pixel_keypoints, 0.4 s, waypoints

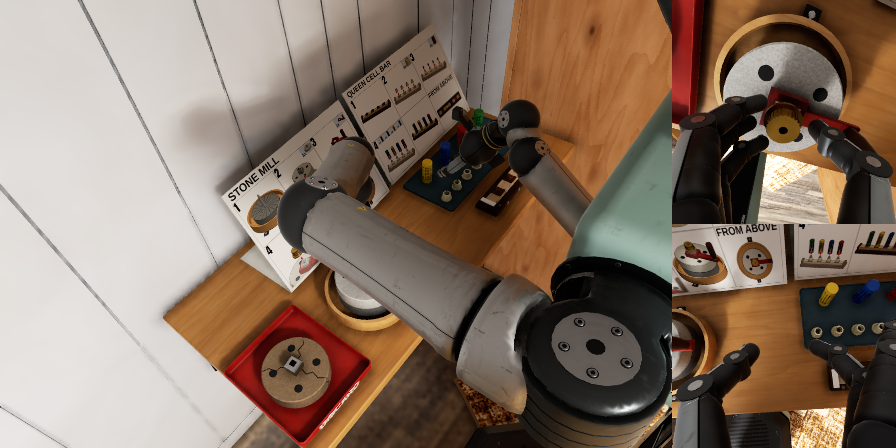R 269 -140 1172, -34 25 91, 66 -62 42, 48, tips 0 -34 145, 23 96 135, 0 32 147, -23 102 129. L 63 82 1134, 13 65 75, 42 -72 55, 50, tips 0 33 144, 23 -24 146, 0 -35 147, -23 -22 145. Base. Camera 1038, -13 -66 -74

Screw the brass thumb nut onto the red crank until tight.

R645379500604423499623396501t500500500i500504496m500500500r500500500 L521502500520539501534568500t500496500i500495500m500503500r500494501 B500500500
